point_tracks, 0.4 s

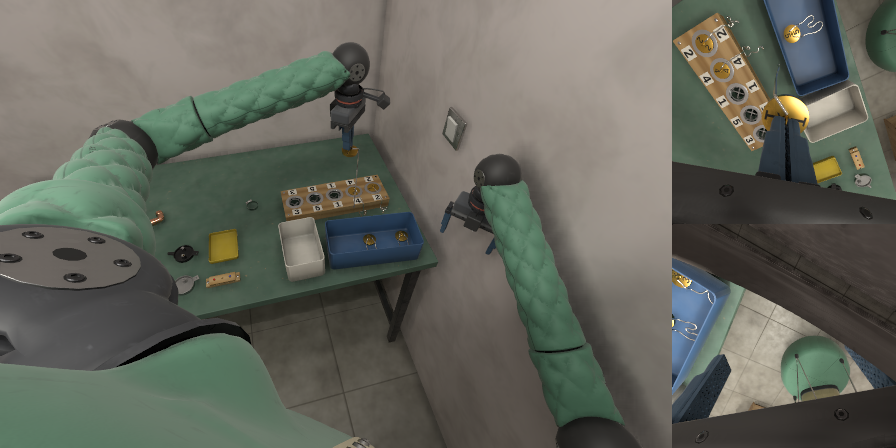R 332 35 827, 0 65 76, 82 44 -38, 110. L 32 -215 874, 0 65 76, -43 68 -59, 2. Camera 900, 0 -65 -76
0: (481.3, 204.2, 0.736)
1: (441.4, 225.6, 0.851)
2: (490.7, 248.8, 0.802)
10: (347.9, 101.3, 0.783)
11: (345.1, 145.3, 0.867)
12: (348.4, 140.9, 0.880)

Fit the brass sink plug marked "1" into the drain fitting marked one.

0: (481.4, 204.3, 0.736)
1: (441.4, 225.6, 0.851)
2: (490.7, 248.9, 0.803)
10: (338.7, 99.5, 0.863)
11: (336.6, 139.5, 0.949)
12: (340.5, 136.2, 0.959)
